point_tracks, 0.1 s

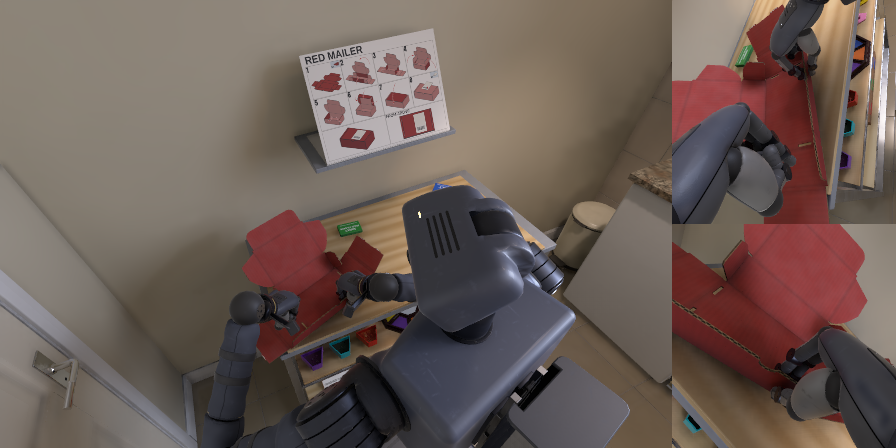R 32 229 1061, -3 65 76, -67 -58 47, 0, tips 15 39 124, 23 50 125, 5 50 125, -10 43 56, -22 42 51. L -120 263 935, 2 74 68, -48 60 -64, 0, tips 21 -44 80, 18 -48 125, 6 -44 74, -10 -40 66, -22 -39 59. Base. Camera 940, -7 -73 -69
0: (347.8, 277.9, 0.969)
1: (347.8, 301.2, 1.056)
2: (343.3, 296.7, 1.065)
3: (0.015, 0.039, 0.124)
4: (0.023, 0.050, 0.125)
5: (0.005, 0.050, 0.125)
6: (-0.010, 0.043, 0.056)
7: (-0.022, 0.042, 0.051)
10: (284.4, 294.9, 0.854)
11: (287.6, 324.9, 0.929)
12: (291.9, 319.0, 0.942)
13: (0.021, -0.044, 0.080)
14: (0.018, -0.048, 0.125)
15: (0.006, -0.044, 0.074)
16: (-0.010, -0.040, 0.066)
17: (-0.022, -0.039, 0.059)
base: (0.000, 0.000, 0.000)

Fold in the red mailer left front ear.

0: (347.5, 279.2, 0.975)
1: (347.8, 302.3, 1.062)
2: (343.3, 297.8, 1.071)
3: (0.019, 0.075, 0.104)
4: (0.019, 0.034, 0.116)
5: (0.005, 0.034, 0.115)
6: (-0.011, 0.042, 0.056)
7: (-0.021, 0.041, 0.052)
10: (291.4, 309.4, 0.845)
11: (294.4, 340.4, 0.915)
12: (298.7, 334.4, 0.928)
14: (0.017, -0.048, 0.124)
16: (-0.010, -0.040, 0.067)
17: (-0.022, -0.039, 0.060)
